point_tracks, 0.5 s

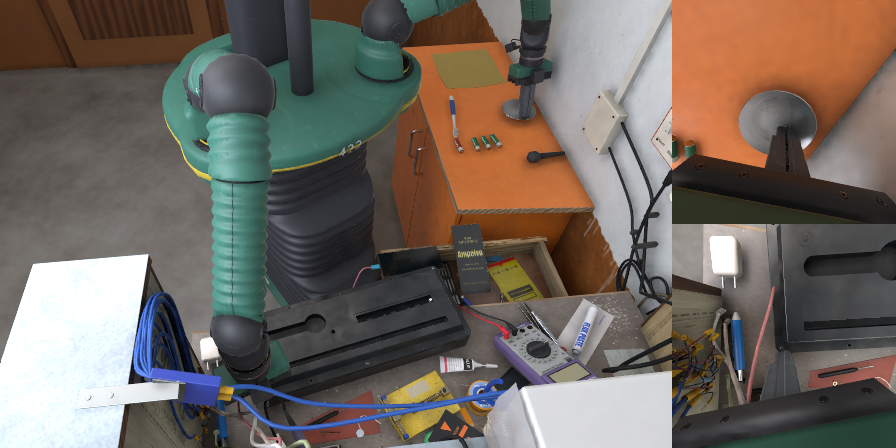R -131 308 891, 0 64 77, 89 -36 29, 0. L 559 -334 1505, 10 80 59, 95 -25 18, 1. Base. Camera 942, 0 -63 -77
0: (251.3, 371.0, 0.799)
1: (254.7, 401.8, 0.888)
2: (265.3, 396.6, 0.894)
10: (528.9, 70.4, 1.435)
11: (527.1, 109.4, 1.507)
12: (520.9, 110.9, 1.504)
base: (0.000, 0.000, 0.000)

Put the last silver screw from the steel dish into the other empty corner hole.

0: (249.7, 360.1, 0.780)
1: (250.0, 393.8, 0.868)
2: (268.4, 386.3, 0.876)
10: (531.0, 61.9, 1.406)
11: (528.9, 102.1, 1.478)
12: (522.8, 103.6, 1.474)
